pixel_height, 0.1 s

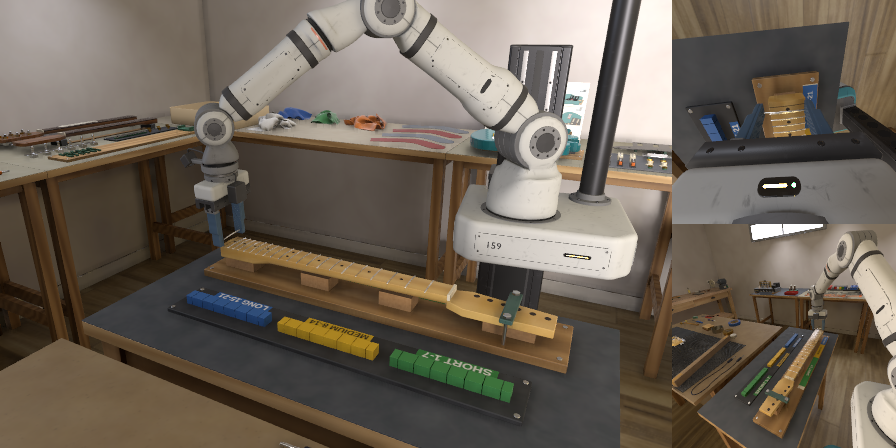R -217 373 946, 3 100 8, 47 -9 88, 57. Base. Camera 456, 0 35 94, 100 0 0

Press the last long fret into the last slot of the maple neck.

R229235075500500500492 B500500500
